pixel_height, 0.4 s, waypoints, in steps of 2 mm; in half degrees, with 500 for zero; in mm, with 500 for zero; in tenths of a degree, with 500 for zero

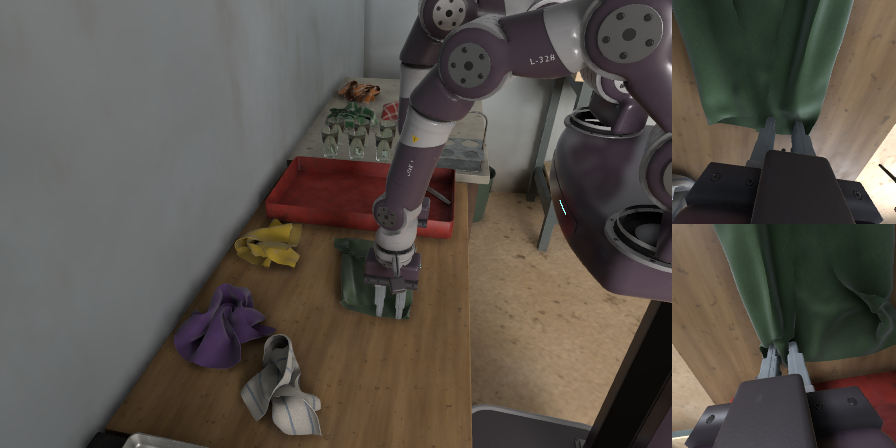R 140 624 858, -2 100 0, -97 -2 22, 15. L 92 625 662, -1 100 0, 98 1 -22, 26. Base. Camera 1419, -1 55 84, 100 2 0

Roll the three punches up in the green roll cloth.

R402247396500500500492 L390308396500500500487 B500500500
